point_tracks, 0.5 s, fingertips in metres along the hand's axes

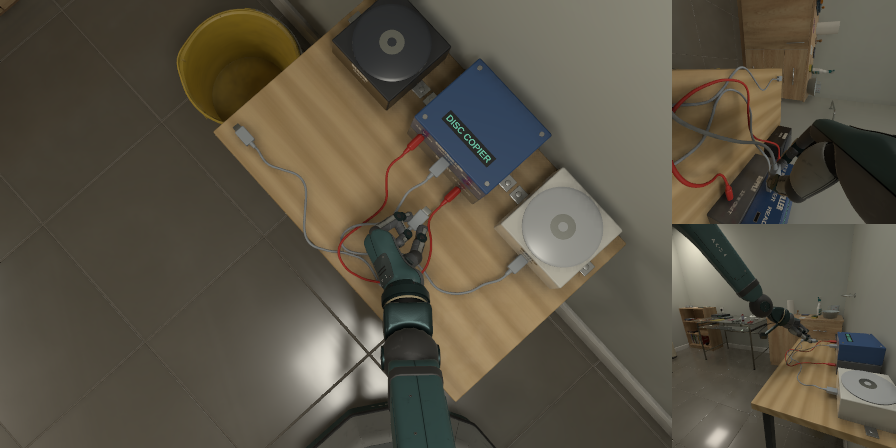R 115 1 1258, 52 -50 69, -73 -68 6, 4, tips 16 33 124, 16 59 125, 6 45 63. Base. Camera 1373, 1 -10 -100
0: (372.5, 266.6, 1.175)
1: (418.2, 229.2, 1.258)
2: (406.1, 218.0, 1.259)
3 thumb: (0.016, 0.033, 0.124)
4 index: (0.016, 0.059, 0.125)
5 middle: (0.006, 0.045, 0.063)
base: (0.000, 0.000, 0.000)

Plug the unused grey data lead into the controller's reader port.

0: (372.5, 266.5, 1.175)
1: (417.2, 228.1, 1.258)
2: (407.3, 218.9, 1.259)
3 thumb: (0.018, 0.055, 0.116)
4 index: (0.020, 0.037, 0.116)
5 middle: (0.006, 0.044, 0.063)
base: (-0.025, 0.000, 0.031)
